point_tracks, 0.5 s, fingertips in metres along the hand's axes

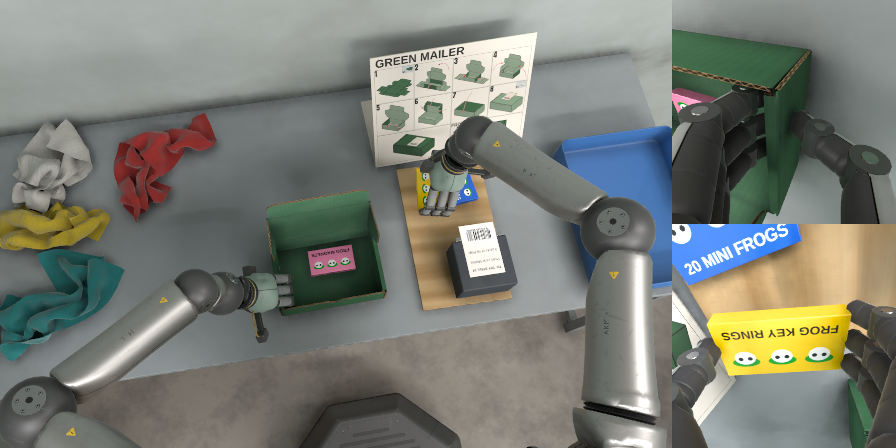R 215 -79 1323, -15 30 94, 0 95 -31, 93, tips 0 -58 145, 23 52 147, 0 53 147, -23 53 147. L -122 148 1264, 34 11 93, -92 22 31, 5, tips 0 12 144, 23 -9 147, 0 -10 146, -23 -9 146. Base. Camera 1302, 0 -32 -95
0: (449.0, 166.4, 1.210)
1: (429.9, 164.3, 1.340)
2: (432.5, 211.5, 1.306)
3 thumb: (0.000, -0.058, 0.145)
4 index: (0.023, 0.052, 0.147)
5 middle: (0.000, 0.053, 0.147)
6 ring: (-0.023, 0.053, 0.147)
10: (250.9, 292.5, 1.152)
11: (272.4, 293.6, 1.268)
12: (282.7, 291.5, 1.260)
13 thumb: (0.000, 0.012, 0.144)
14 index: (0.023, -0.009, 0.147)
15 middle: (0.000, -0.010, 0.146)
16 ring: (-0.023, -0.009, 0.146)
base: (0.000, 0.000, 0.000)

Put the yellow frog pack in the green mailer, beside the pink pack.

0: (449.0, 187.1, 1.149)
1: (437.6, 185.4, 1.278)
2: (423.4, 225.8, 1.249)
3 thumb: (0.000, -0.033, 0.145)
4 index: (0.023, 0.036, 0.147)
5 middle: (0.000, 0.037, 0.147)
6 ring: (-0.023, 0.039, 0.147)
10: (250.7, 292.7, 1.152)
11: (273.4, 293.5, 1.267)
12: (281.8, 291.8, 1.261)
13 thumb: (0.000, -0.012, 0.132)
14 index: (0.023, 0.007, 0.139)
15 middle: (0.000, 0.003, 0.139)
16 ring: (-0.023, 0.009, 0.136)
